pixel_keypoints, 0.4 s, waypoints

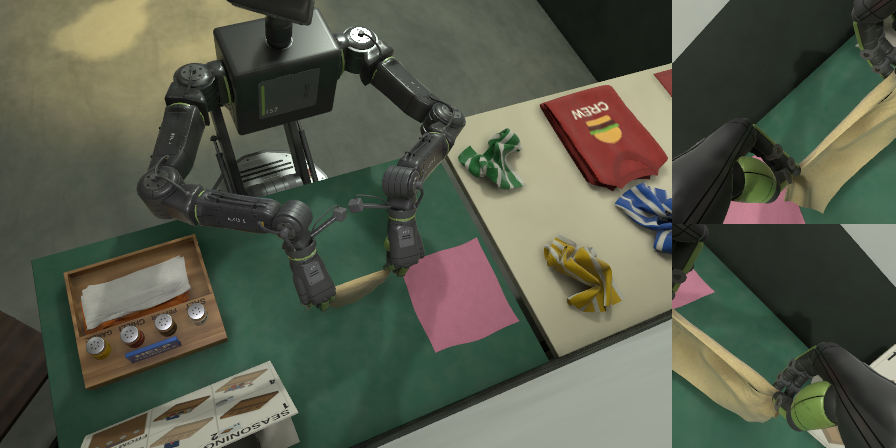R -41 158 1101, -12 45 89, 51 79 -33, 0, tips 18 47 121, 23 59 126, 6 54 124, -10 42 56, -22 42 51. L 127 95 1151, -11 44 89, -26 -88 41, 0, tips 16 -49 122, 26 -48 125, 6 -48 123, -10 -43 56, -22 -42 51. Base. Camera 1216, 11 -44 -89

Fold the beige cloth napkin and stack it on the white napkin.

R476540520469564519475578518t499508496i498489496m500495497r500500500l500500500 L554496519542524517545535518t501489495i494511496m500504498r500500500l501501500 B500500500
